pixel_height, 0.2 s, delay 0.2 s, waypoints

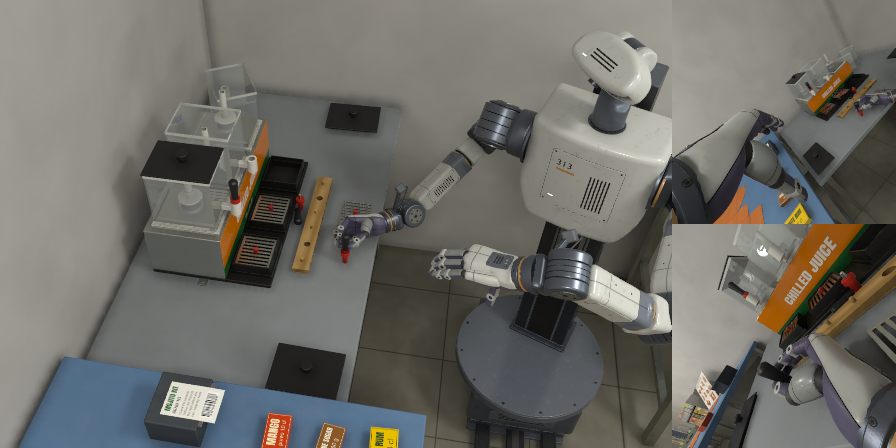R 33 1456 1300, -42 -6 -90, -91 6 42, 13, tips 15 31 125, 24 59 126, 7 59 125, -10 43 56, -22 42 51. L 244 1069 859, -31 93 19, 80 36 -48, 96, tips 15 12 123, 21 -106 124, 4 -106 125, -13 -107 122, -28 -104 102. Base. Camera 1527, 0 73 68, 100 -1 0

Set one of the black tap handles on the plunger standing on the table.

R345243065501500499488t502514496i498491497m499495498r500499500l501500500 L464281458500500500500 B499500500
